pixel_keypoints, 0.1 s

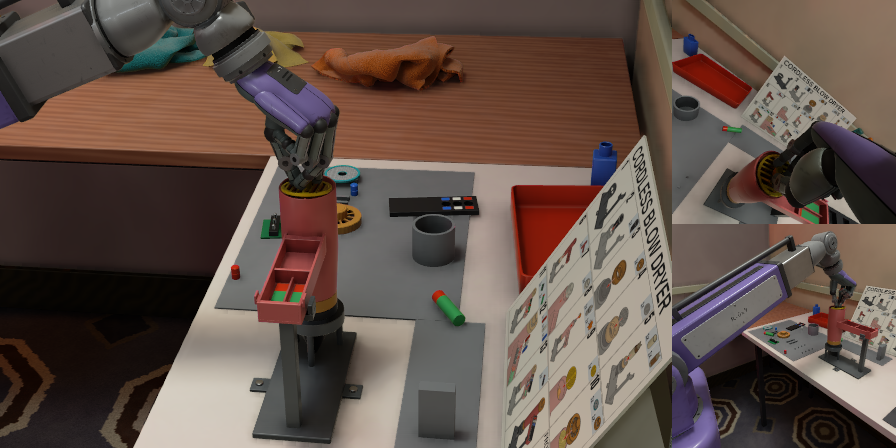R -36 -54 1226, -3 87 49, 96 16 -23, 0, tips 15 40 122, 24 60 122, 5 48 122, -8 29 64, -17 31 56. Base. Camera 795, -4 -87 -49

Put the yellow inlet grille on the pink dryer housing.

R466266499t502510497i499494499m500497499r499500499l501499501 B500500500
